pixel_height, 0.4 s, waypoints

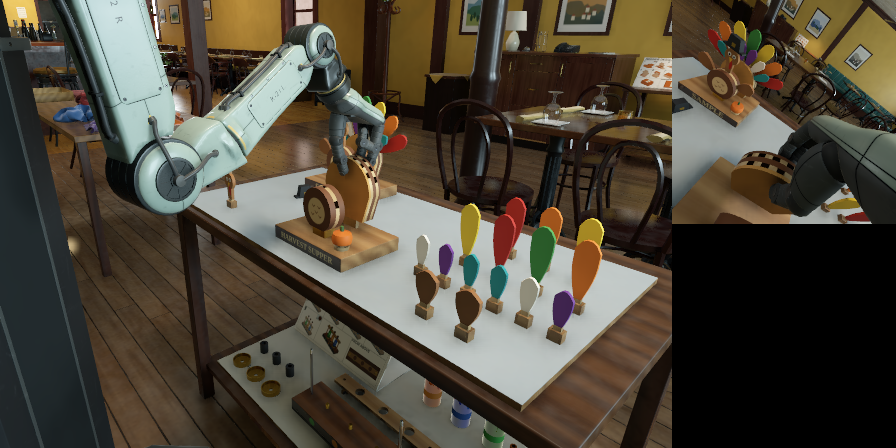R 38 242 922, 0 100 2, 77 -1 63, 26, tips 20 32 148, 31 77 150, 8 78 150, -13 51 67. Base. Camera 420, 0 38 93, 100 -1 0

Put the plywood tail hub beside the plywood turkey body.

R352167170500500500485t503529490i498483495m498486494r500499501 B500500499
